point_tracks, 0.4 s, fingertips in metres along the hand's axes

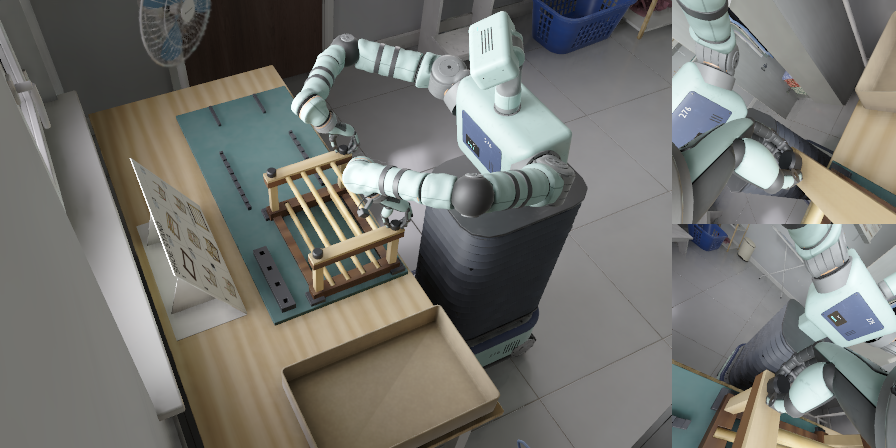R 20 -214 1870, -2 64 77, 99 -9 10, 20, tips 12 23 104, 17 56 105, 3 56 105. L 153 1 1691, -2 64 76, -100 6 -7, 20, tips 13 -23 104, 17 -57 106, 3 -54 104. Base. Camera 1489, 1 -64 -76
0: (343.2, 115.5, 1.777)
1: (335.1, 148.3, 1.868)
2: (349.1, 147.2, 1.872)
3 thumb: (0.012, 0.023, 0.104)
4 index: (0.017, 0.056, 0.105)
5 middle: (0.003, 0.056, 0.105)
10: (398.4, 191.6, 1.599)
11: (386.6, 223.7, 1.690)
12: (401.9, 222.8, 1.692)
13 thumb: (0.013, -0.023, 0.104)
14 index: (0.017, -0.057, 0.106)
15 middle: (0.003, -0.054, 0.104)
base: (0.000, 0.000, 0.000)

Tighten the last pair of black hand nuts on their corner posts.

0: (343.6, 115.5, 1.779)
1: (339.1, 145.9, 1.875)
2: (345.9, 149.9, 1.865)
3 thumb: (0.015, 0.043, 0.097)
4 index: (0.017, 0.043, 0.101)
5 middle: (0.003, 0.050, 0.102)
10: (398.6, 191.1, 1.600)
11: (390.7, 220.4, 1.697)
12: (398.4, 225.4, 1.687)
13 thumb: (0.014, -0.044, 0.097)
14 index: (0.017, -0.040, 0.100)
15 middle: (0.003, -0.049, 0.103)
